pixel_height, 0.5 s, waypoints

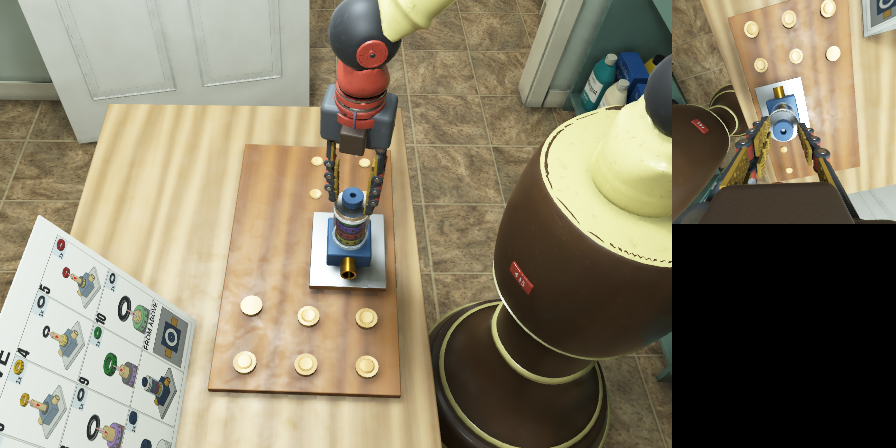R 49 691 578, 1 100 0, -98 0 21, 42. Camera 864, 3 80 60, 100 -4 0

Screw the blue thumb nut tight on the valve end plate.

R352191172499374500500
